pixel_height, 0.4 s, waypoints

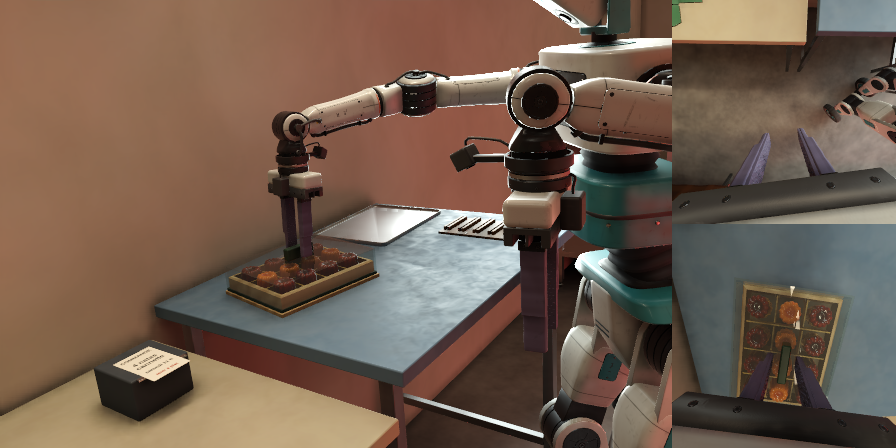R -122 424 1306, -5 100 -4, 66 0 -76, 40. L 199 339 669, 0 100 0, 47 0 88, 50. Base. Camera 508, -3 28 96, 99 10 0

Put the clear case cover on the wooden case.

R302215155501500499500 L540327169 B500500500
